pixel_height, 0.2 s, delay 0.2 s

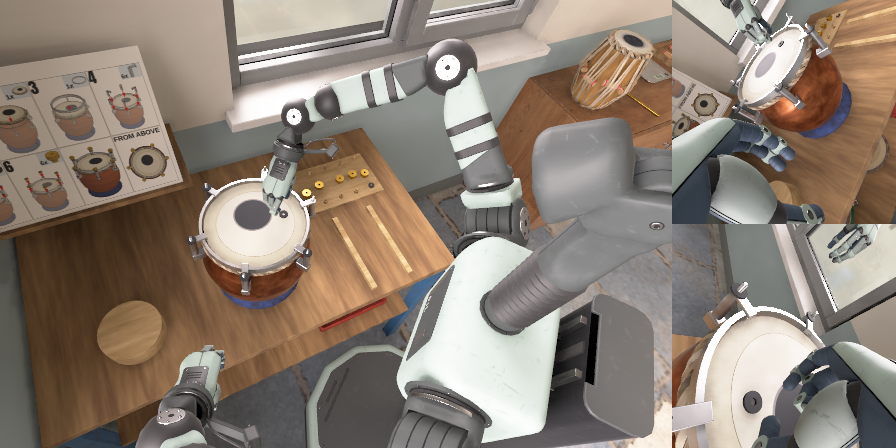R -27 730 516, 1 100 0, -38 0 -92, 16, tips 13 19 91, 14 60 91, 5 36 62, -8 34 55. L -105 690 131, 3 100 0, 9 0 -100, 43, tips 13 -12 105, 20 -67 105, 5 -67 105, -8 -34 55. Base. Camera 1012, 11 83 54, 99 -13 0

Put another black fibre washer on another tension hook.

R282209271500500500501t500499500i500500500m500500500r500500500 L214382322500500500499t500500500i500500500m500499500r500500500
